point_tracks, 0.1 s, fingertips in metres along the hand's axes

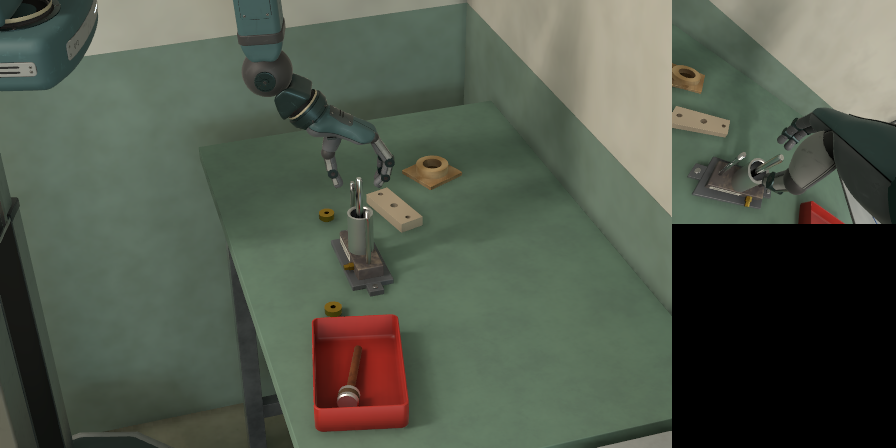R 35 -73 1772, 11 83 55, 99 -7 -10, 48, tips 15 15 125, 24 79 126, 7 79 125. Base. Camera 1090, -4 -83 -55
0: (348.6, 110.5, 1.706)
1: (335.5, 178.7, 1.775)
2: (378.2, 175.4, 1.769)
3 thumb: (0.015, 0.015, 0.125)
4 index: (0.024, 0.079, 0.126)
5 middle: (0.007, 0.079, 0.125)
base: (0.000, 0.000, 0.000)

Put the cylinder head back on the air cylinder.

0: (351.1, 91.6, 1.702)
1: (332.9, 161.8, 1.769)
2: (384.5, 157.1, 1.764)
3 thumb: (0.015, 0.008, 0.124)
4 index: (0.024, 0.085, 0.125)
5 middle: (0.007, 0.085, 0.125)
